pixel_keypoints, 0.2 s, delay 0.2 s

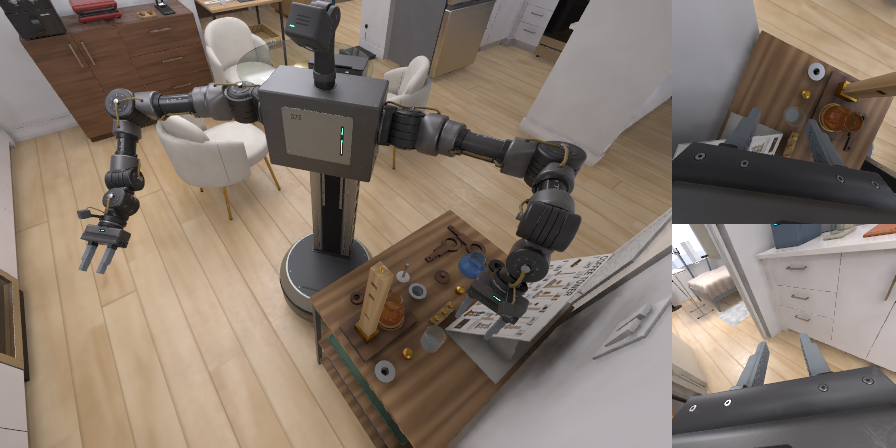R -697 126 868, -15 93 -34, -99 -13 8, 44. L 329 236 720, -27 79 54, -73 -54 42, 63. Base. Camera 953, 2 -64 -77

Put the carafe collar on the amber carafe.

R275506500 L665595501620629501653663501 B500500628
